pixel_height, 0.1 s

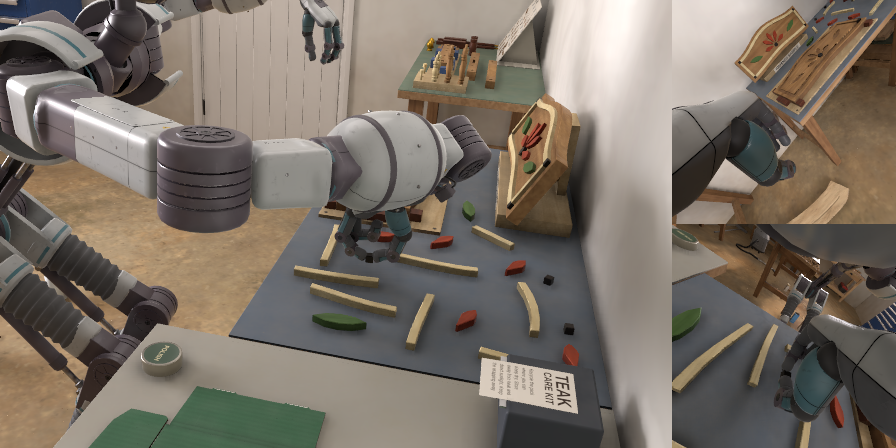R 91 582 1060, -4 100 1, -96 -5 27, 1, tips 24 41 133, 27 71 136, 9 54 83. L -22 433 1973, 0 100 0, -79 0 61, 26, tips 22 -35 153, 30 -81 154, 6 -81 154. Camera 609, 3 44 90, 100 -6 0

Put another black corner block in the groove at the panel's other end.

R370235059500506500499t500503499i500497499m500500500 L318055176500500500499t500500500i500501499m500500500
